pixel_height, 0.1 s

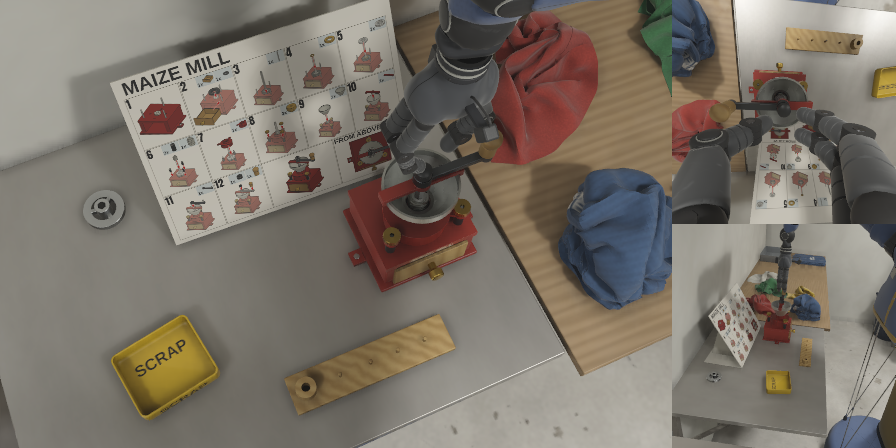R 114 917 504, -8 100 -4, -92 -9 -38, 29, tips 0 -26 176, 15 25 178, -15 25 178. Base. Camera 1213, -1 92 40, 100 1 0

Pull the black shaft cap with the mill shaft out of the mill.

R430149287500500500501t500499500i500500500m500501500 B500500500
